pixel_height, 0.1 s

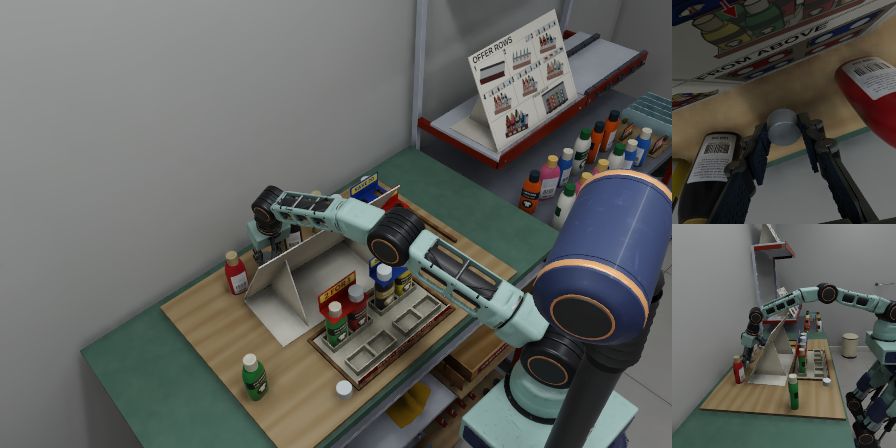R -257 1171 1080, -18 94 29, -85 0 -52, 35. Base. Camera 1239, -4 70 71, 100 6 0

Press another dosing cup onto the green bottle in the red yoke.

R268247116499501499491 B500500500
